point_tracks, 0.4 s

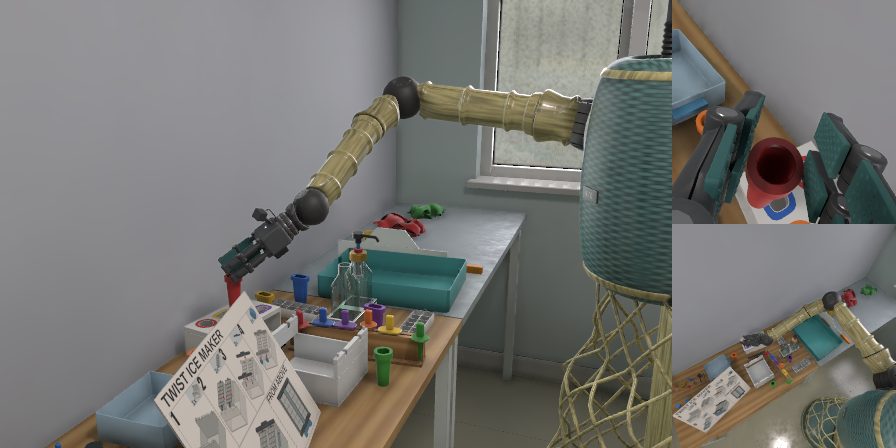R -241 100 1534, -79 60 -9, -30 -26 92, 40. Camera 1545, -1 -96 -27
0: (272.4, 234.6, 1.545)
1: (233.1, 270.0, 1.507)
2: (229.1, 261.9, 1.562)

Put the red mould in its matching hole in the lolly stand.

0: (247.8, 243.9, 1.588)
1: (207.5, 277.0, 1.558)
2: (206.4, 269.5, 1.609)
